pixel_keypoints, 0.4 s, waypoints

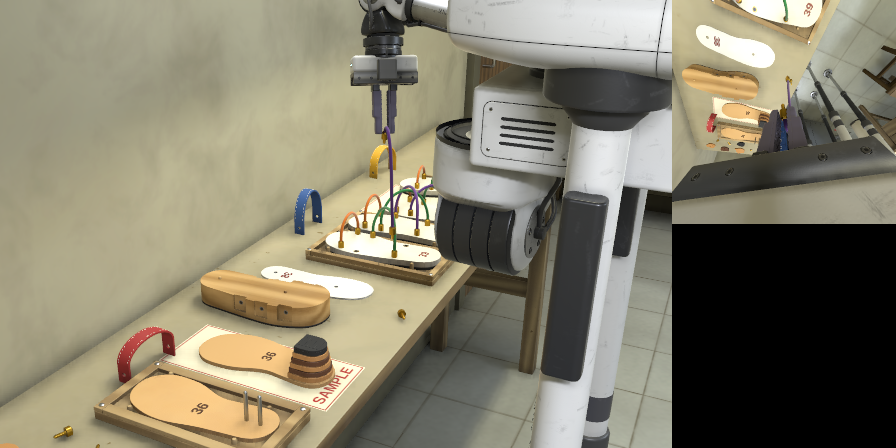R 85 -168 1362, 2 100 10, 99 -3 10, 11. Base. Camera 659, 0 -93 -37

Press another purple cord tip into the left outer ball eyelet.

R591247547579346542590346536 B500500500
